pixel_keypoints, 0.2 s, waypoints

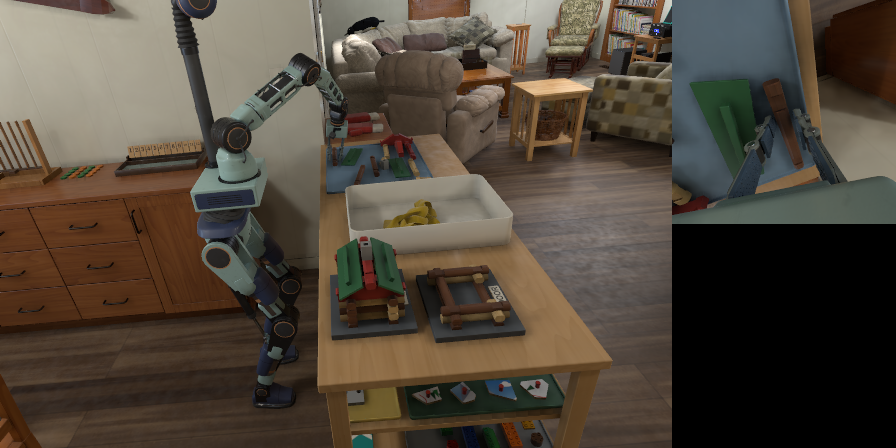R -5 -325 2084, -6 71 70, -100 -4 -5, 33. Base. Camera 764, -9 -87 -49

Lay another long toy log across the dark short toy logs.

R499366500500398500496397500 B500500500
